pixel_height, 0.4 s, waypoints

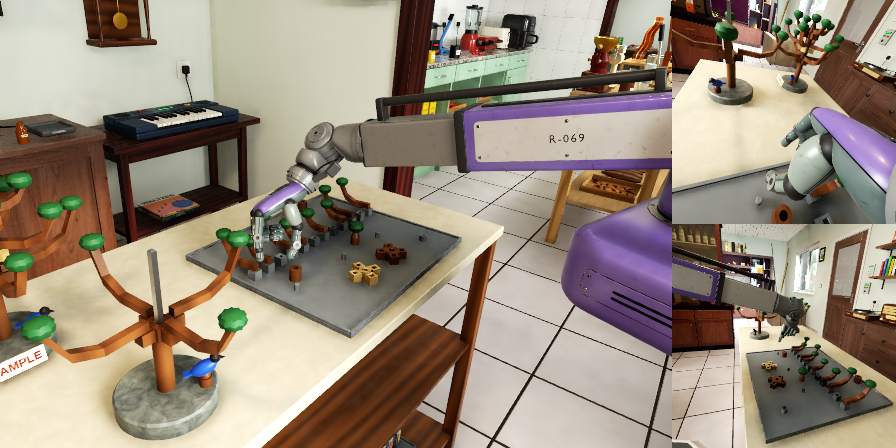R -89 442 818, 8 92 -37, -95 -4 -30, 22, tips 15 19 122, 15 75 123, 6 36 87, -8 31 78, -18 32 70. Base. Camera 531, 2 42 91, 100 -5 0

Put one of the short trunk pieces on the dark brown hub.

R294255060494514494496t500503500i500497500m500500499r500500500l500500501 B500500500
